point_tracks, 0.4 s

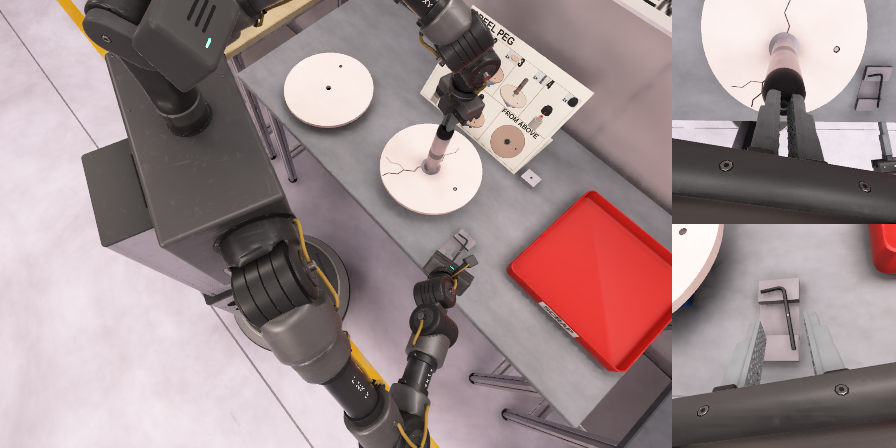R 327 91 1010, 51 -33 80, 77 59 -25, 36. L 280 -250 932, 3 34 94, 47 83 -32, 9. Base. Camera 1086, -3 -34 -94
0: (444.3, 276.3, 0.915)
1: (447.9, 250.4, 1.017)
2: (465.5, 263.1, 1.004)
10: (461.7, 89.7, 0.819)
11: (451.2, 126.7, 0.927)
12: (444.7, 118.1, 0.936)
base: (0.000, 0.000, 0.000)

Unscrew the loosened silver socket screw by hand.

0: (444.3, 276.2, 0.915)
1: (447.8, 250.3, 1.017)
2: (465.4, 263.0, 1.003)
10: (461.8, 89.6, 0.819)
11: (451.8, 124.1, 0.930)
12: (444.4, 120.7, 0.934)
